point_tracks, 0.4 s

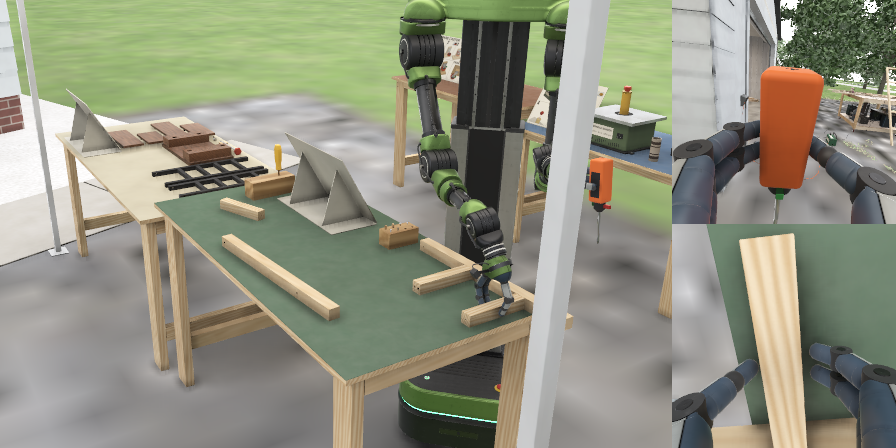R 436 227 2043, -1 93 37, -51 -32 80, 49, tips 0 -34 145, 12 33 147, -12 33 146. L 656 -99 1846, 55 32 -77, -83 20 -51, 35, tips 0 27 145, 12 -26 146, -12 -25 146. Base. Camera 1815, 0 -92 -38
0: (496.4, 265.5, 1.999)
1: (501.2, 310.1, 2.016)
2: (484.1, 300.0, 2.071)
3: (0.000, -0.034, 0.145)
4: (0.012, 0.033, 0.147)
5: (-0.012, 0.033, 0.146)
10: (559.6, 170.7, 1.938)
11: (590.1, 185.4, 1.832)
12: (604.4, 181.6, 1.860)
13: (0.000, 0.027, 0.145)
14: (0.012, -0.026, 0.146)
15: (-0.012, -0.025, 0.146)
base: (0.000, 0.000, 0.000)

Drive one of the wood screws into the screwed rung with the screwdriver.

0: (495.5, 241.8, 1.952)
1: (499.0, 287.4, 1.973)
2: (482.0, 276.7, 2.027)
3: (0.000, -0.034, 0.146)
4: (0.012, 0.033, 0.146)
10: (530.2, 164.9, 2.029)
11: (545.6, 180.6, 1.918)
12: (559.5, 178.6, 1.927)
13: (0.000, -0.009, 0.128)
14: (0.012, 0.003, 0.136)
15: (-0.012, 0.003, 0.134)
